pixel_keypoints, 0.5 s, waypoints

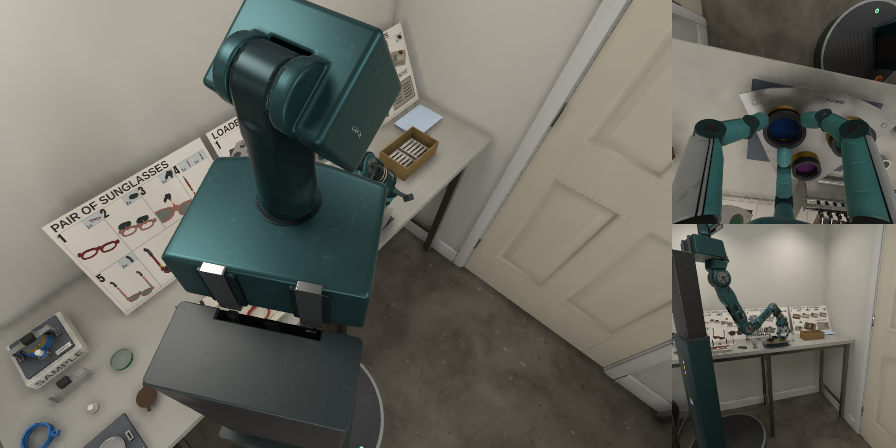R 119 -44 1131, -2 57 82, -89 36 -27, 44, tips 0 -29 151, 26 15 151, -27 16 151. Base. Camera 965, 2 -57 -82

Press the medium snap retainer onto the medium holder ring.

R543434488546469487532477491t500530484i462477474m539477474 B500500500
